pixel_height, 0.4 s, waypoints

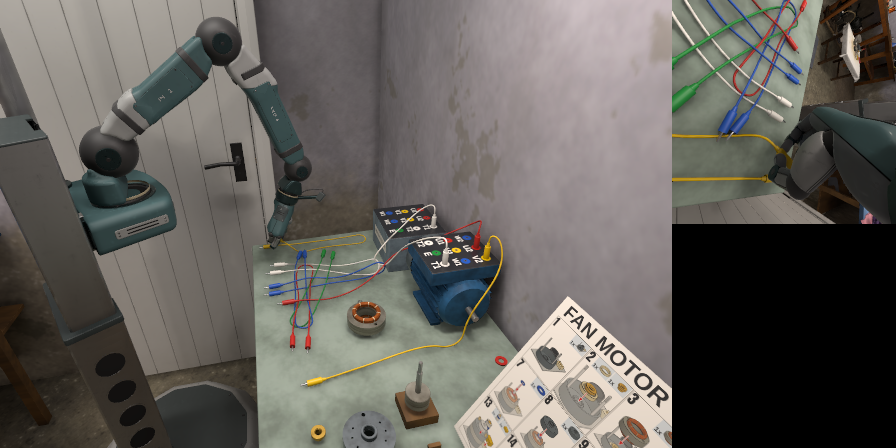R -192 610 999, -23 87 43, -38 33 -87, 1, tips 19 35 106, 19 56 108, 6 46 62. Base. Camera 657, -2 49 87, 100 3 0

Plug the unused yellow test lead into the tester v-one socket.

R298230075523484459499t501508496i501493496m500500500 B500500500
